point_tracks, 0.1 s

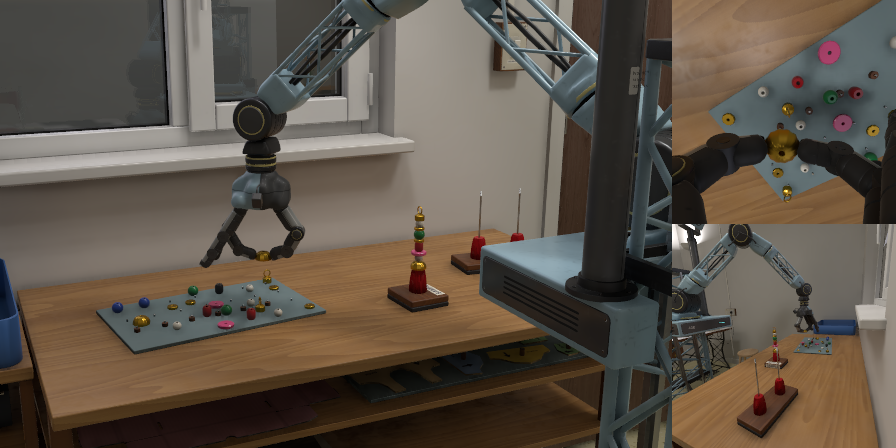R -145 66 1705, -1 97 26, -100 -2 5, 26, tips 0 -27 158, 30 107 171, 0 22 160, -30 101 174. Base. Camera 629, 0 -97 -26
0: (260.5, 197.1, 1.674)
1: (273.0, 256.5, 1.703)
2: (249.9, 256.0, 1.706)
3: (0.000, -0.027, 0.158)
4: (0.030, 0.107, 0.171)
5: (0.000, 0.022, 0.160)
6: (-0.030, 0.101, 0.174)
base: (0.000, 0.000, 0.000)

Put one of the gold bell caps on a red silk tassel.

0: (284.0, 188.6, 1.699)
1: (292.3, 247.3, 1.729)
2: (276.9, 246.8, 1.731)
3: (0.000, -0.023, 0.157)
4: (0.030, 0.108, 0.170)
5: (0.000, 0.017, 0.158)
6: (-0.030, 0.100, 0.174)
